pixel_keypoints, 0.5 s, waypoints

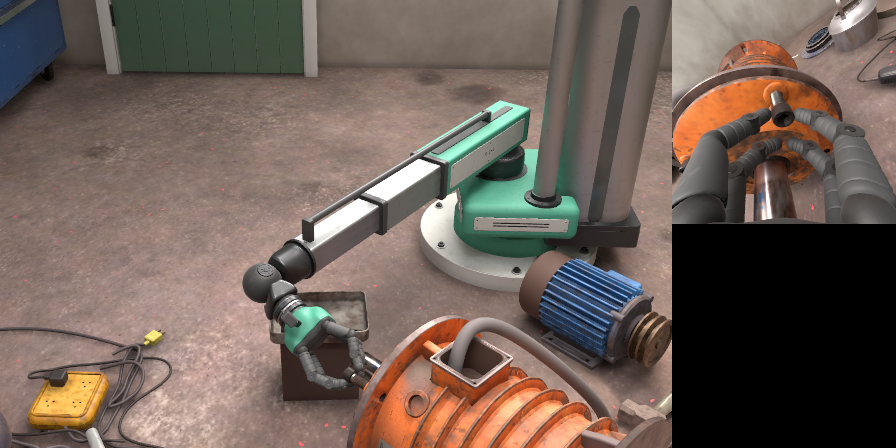R 27 258 1355, 66 61 -45, -69 72 -3, 23, tips 19 -21 146, 18 18 145, -18 10 143, -18 -10 144. Camera 1184, -1 -86 -51

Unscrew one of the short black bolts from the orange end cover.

R474647498520701481519723508t500500500i500501501m500499500r500501500
